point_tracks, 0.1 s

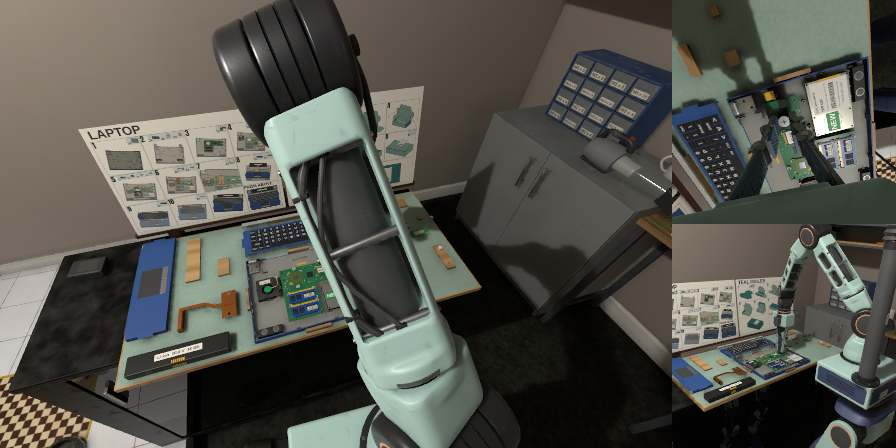R -1 91 784, 1 70 72, 27 69 -67, 18. Base. Camera 686, 0 -69 -72
0: (334.2, 226.2, 0.698)
1: (332.7, 252.2, 0.797)
2: (336.6, 263.5, 0.771)
base: (0.000, 0.000, 0.000)

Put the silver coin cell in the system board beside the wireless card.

0: (334.2, 226.4, 0.699)
1: (333.0, 253.2, 0.796)
2: (336.3, 262.8, 0.774)
